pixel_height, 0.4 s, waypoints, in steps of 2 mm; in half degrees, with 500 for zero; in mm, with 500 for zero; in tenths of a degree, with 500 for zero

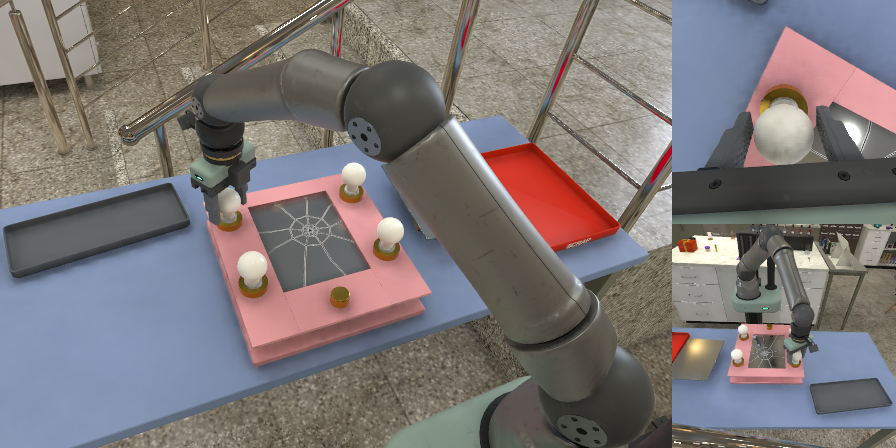R -142 662 681, 0 100 0, 57 0 82, 58. Base. Camera 1626, 6 71 70, 100 -8 0

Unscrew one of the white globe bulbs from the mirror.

R227207481500496500484 B500500500
